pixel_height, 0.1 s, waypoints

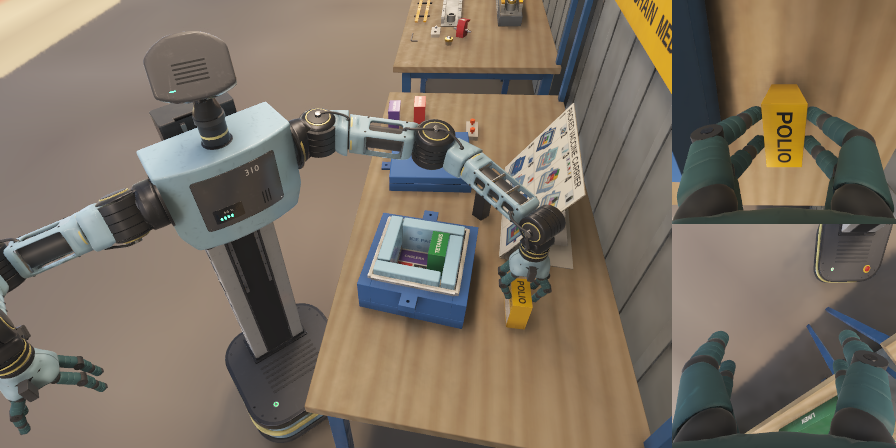R -568 728 344, 0 100 0, 85 0 53, 112, tips 19 -66 131, 19 66 131, -19 66 131, -19 -66 131. L 362 898 645, 0 100 0, 98 0 -22, 43, tips 19 30 131, 19 -29 131, -19 -28 132, -19 29 132. Base. Camera 991, -7 70 71, 100 10 0

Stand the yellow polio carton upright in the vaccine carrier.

R061397263 L520288093500501500482t500491498i500511498m500512497r500489497 B500499500
